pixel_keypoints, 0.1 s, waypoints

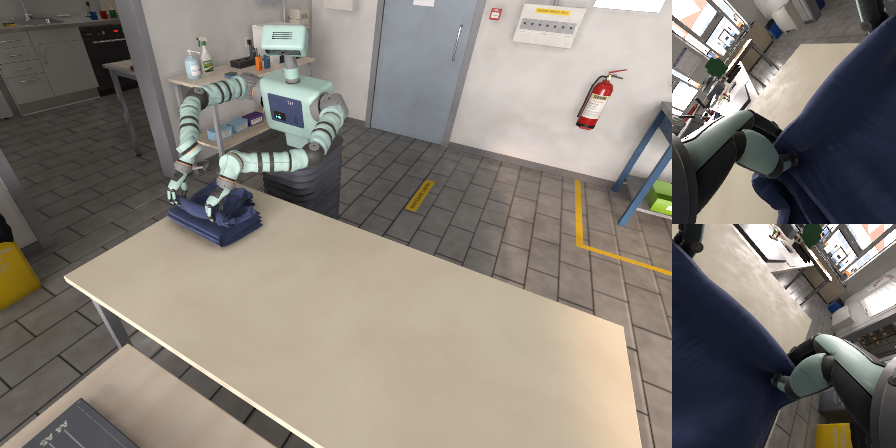R -581 -84 1287, -5 80 60, -50 50 -71, 4, tips 14 35 103, 17 51 105, 3 51 105. L -423 -25 1220, -5 80 60, 51 -49 70, 9, tips 13 -31 103, 18 -52 105, 5 -52 105. Base. Camera 811, 5 -80 -60

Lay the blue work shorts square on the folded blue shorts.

R338423499347464496344466503t503528484i499478489m500489495 L375446499383487496379491502t504470484i498521490m499511495 B500499500
